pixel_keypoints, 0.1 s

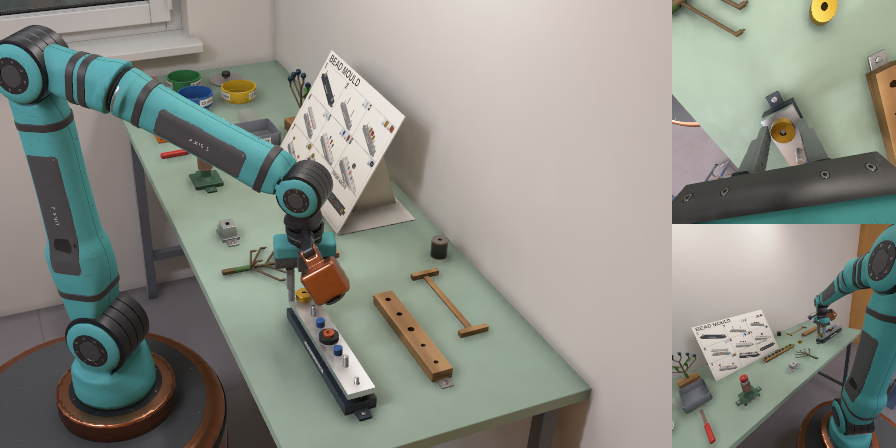R -59 129 1676, -2 85 52, 99 -5 12, 39. Camera 1050, 1 -85 -52

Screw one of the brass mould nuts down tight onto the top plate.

R467520500457610491478590508
